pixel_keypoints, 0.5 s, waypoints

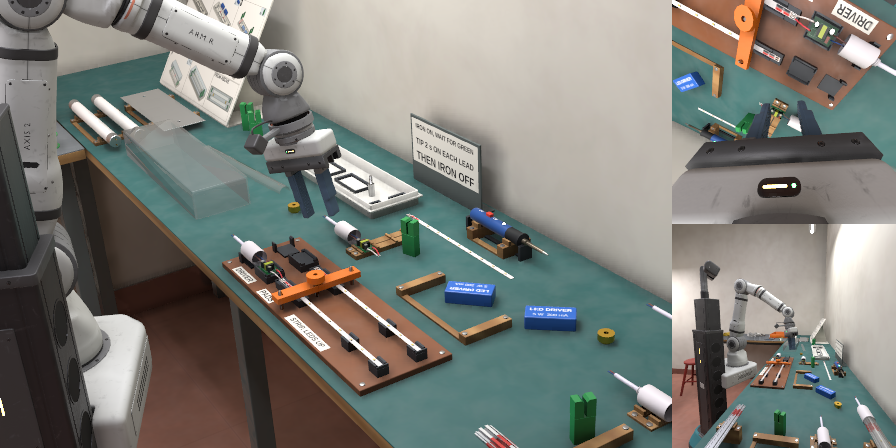R -26 -25 1587, 29 90 32, -81 6 58, 38. Base. Camera 761, -8 -90 -43

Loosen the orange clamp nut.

R462386466488504465472489477 B500500500
